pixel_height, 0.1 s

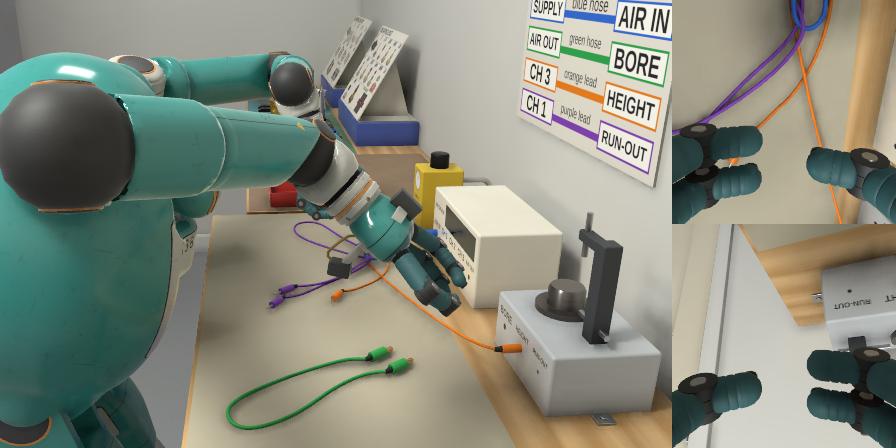R 140 337 695, 73 67 -13, 15 3 99, 23, tips 0 -20 129, 12 20 130, -12 20 130. L 16 389 1135, 37 92 -9, 93 -37 3, 23, tips 0 21 130, 12 -19 131, -12 -19 131. Base. Camera 512, 1 34 94, 100 -2 0

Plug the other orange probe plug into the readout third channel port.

R457298176500500500501t500500500i500500500m500500500 L339224114511523514501t500500501i500500500m500500500 B500500500
